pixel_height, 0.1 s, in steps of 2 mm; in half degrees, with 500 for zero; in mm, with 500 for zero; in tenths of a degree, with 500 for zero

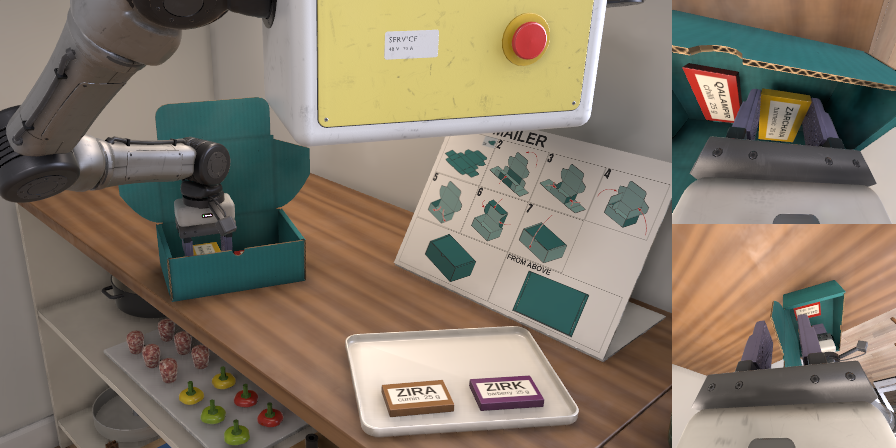R -36 353 1291, -1 100 -1, 23 -1 -97, 34. L -222 557 1156, 0 100 0, -95 0 -33, 53. Base. Camera 1402, 0 39 92, 100 0 0

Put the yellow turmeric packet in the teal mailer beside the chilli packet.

R315121524 L209267411500500500492 B500500500
